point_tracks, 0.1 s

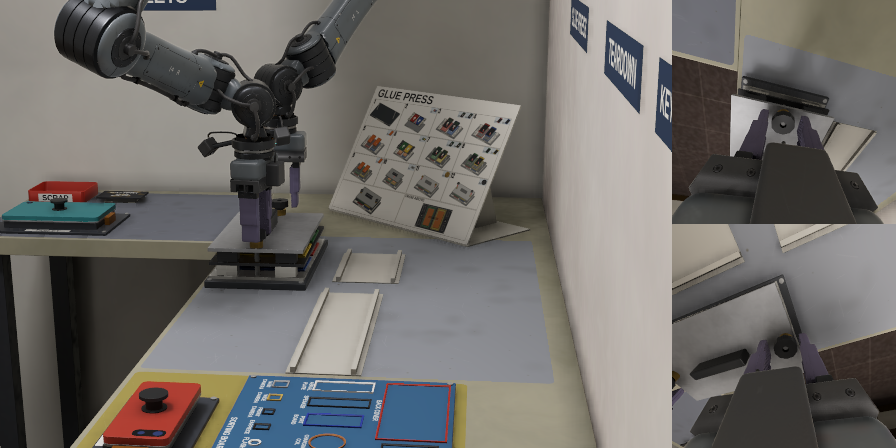R -129 10 1819, 1 97 25, -28 25 -93, 43. L -101 -44 2026, 1 97 25, 100 1 -7, 43. Base. Camera 556, -1 -97 -25
0: (253.3, 156.8, 1.789)
1: (262.4, 224.7, 1.848)
2: (248.9, 234.3, 1.790)
10: (277.8, 132.9, 1.996)
11: (296.3, 198.7, 2.024)
12: (261.7, 198.3, 2.028)
base: (0.000, 0.000, 0.000)

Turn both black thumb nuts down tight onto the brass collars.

0: (252.8, 156.8, 1.788)
1: (253.6, 224.6, 1.848)
2: (257.0, 234.4, 1.788)
10: (277.6, 133.0, 1.996)
11: (295.2, 197.0, 2.037)
12: (262.3, 200.1, 2.015)
